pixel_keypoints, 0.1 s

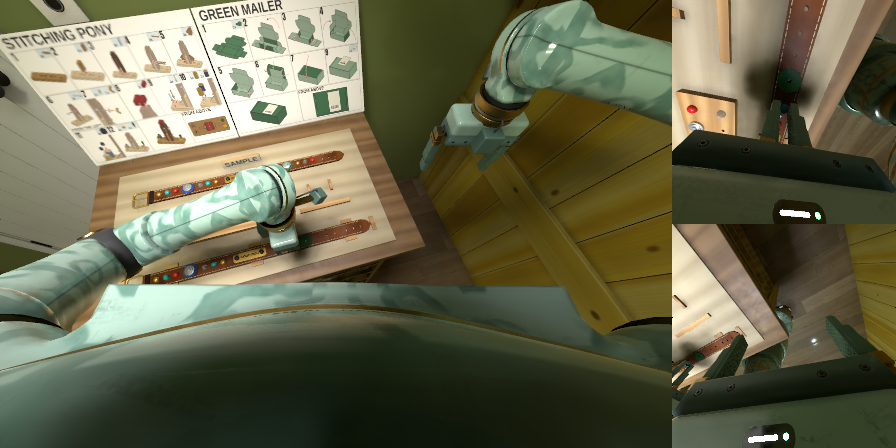R 242 -124 459, 0 41 91, 100 1 0, 110. L -108 36 530, 0 40 91, 27 88 -39, 12. Base. Camera 1398, 0 -40 -92

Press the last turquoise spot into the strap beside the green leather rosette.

R653333500 L442490507455528510454517501 B500500500
